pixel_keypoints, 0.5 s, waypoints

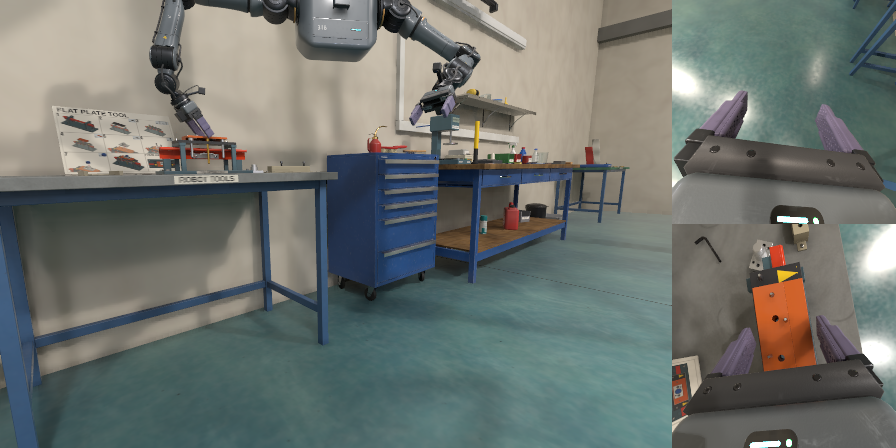R -506 -346 1288, 44 74 51, 66 12 -74, 84. L 281 -328 1012, -47 71 -52, -73 2 68, 94. Base. Camera 869, -1 -99 -16

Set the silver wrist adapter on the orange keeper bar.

R347310496363356496373351496 L603307500 B500500500
